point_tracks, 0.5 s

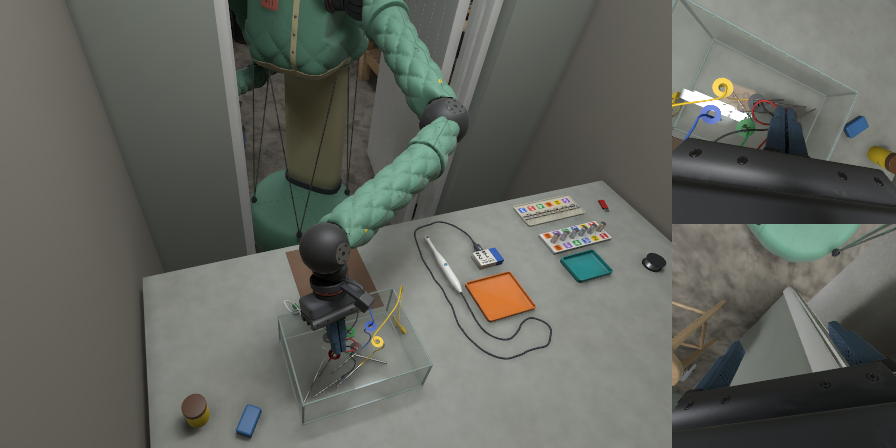R -405 -299 1637, -2 79 61, 98 15 -16, 110. L 4 231 827, 11 91 39, -85 29 -44, 2. Camera 1678, 6 -69 -72
0: (222.9, 113.4, 1.565)
1: (211.3, 141.6, 1.648)
2: (243.6, 145.6, 1.627)
10: (330.0, 290.9, 0.780)
11: (332.5, 347.0, 0.823)
12: (342.1, 342.2, 0.832)

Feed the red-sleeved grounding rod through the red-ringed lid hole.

0: (222.9, 113.4, 1.565)
1: (211.2, 141.6, 1.648)
2: (243.6, 145.6, 1.627)
10: (321.6, 295.7, 0.776)
11: (328.2, 351.4, 0.819)
12: (339.1, 345.4, 0.829)
